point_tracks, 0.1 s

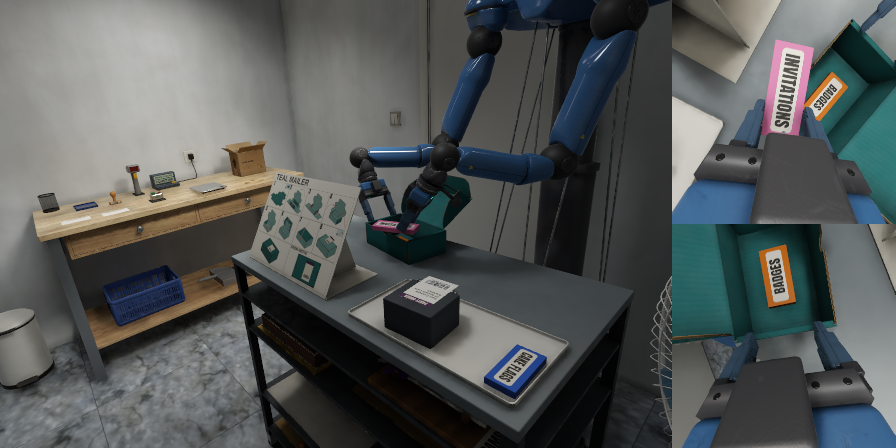R 159 -31 1319, 33 93 -18, -88 23 -41, 82. L 204 -1 1100, -35 77 54, 51 -33 80, 53. Base. Camera 500, -9 -94 -33
0: (368.9, 182.7, 1.341)
1: (392.7, 210.8, 1.340)
2: (368.5, 217.3, 1.298)
10: (424.8, 188.9, 1.036)
11: (409.6, 218.6, 1.129)
12: (400.5, 226.7, 1.071)
base: (0.000, 0.000, 0.000)

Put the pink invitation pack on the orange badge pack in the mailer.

0: (369.6, 186.0, 1.342)
1: (393.4, 214.0, 1.343)
2: (369.1, 220.9, 1.301)
10: (422.3, 187.2, 1.064)
11: (413.0, 215.2, 1.162)
12: (398.7, 221.8, 1.118)
